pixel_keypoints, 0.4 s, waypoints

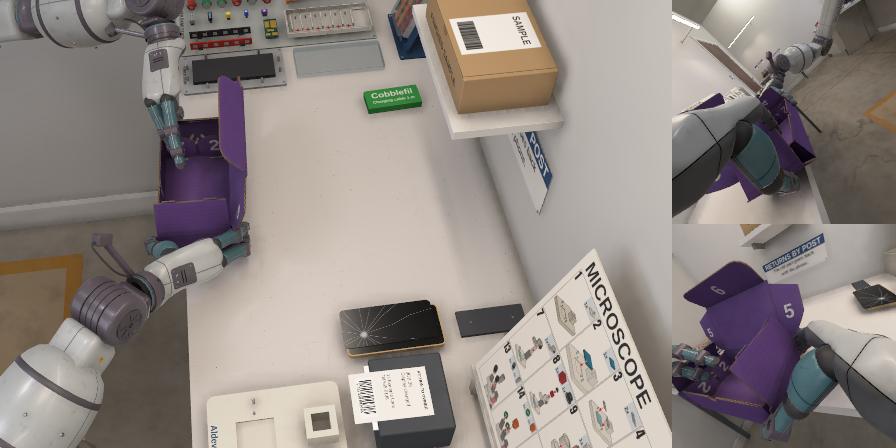R -237 23 1345, -9 -31 95, 99 -12 5, 119, tips 22 -18 148, 29 138 148, 6 127 155. L -293 -164 1448, 20 78 59, -9 -59 81, 112, tips 21 -10 153, 20 -112 154, 6 -172 141. Base. Camera 1132, 0 -59 -81

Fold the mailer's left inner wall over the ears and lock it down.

R357557501324525501402512501t500503501i500497501m499491501 L323258524350348498334360486t501500500i500500500m500500500 B501500500
